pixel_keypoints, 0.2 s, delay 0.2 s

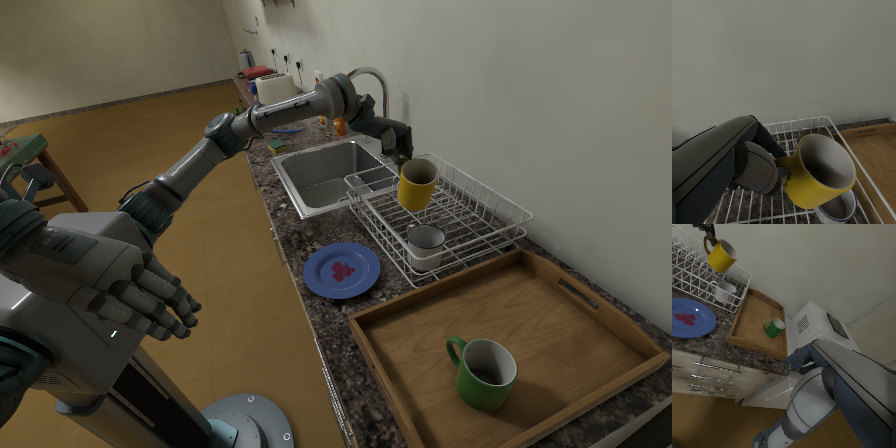R -224 103 367, 10 79 61, 99 -4 -11, 93, tips 15 -10 122, 21 103 119, 4 105 123, -13 105 119, -28 101 98. L 163 -135 713, 37 91 17, -82 41 -40, 0, tips 12 -45 120, 17 -53 120, 7 -33 71, -8 -28 64, -17 -31 56. Camera 593, -11 -79 -61

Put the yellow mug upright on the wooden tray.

R251513498267629499356628499 L564369398589449389594442396t511470482i506528486m500500500r500499499l501500501
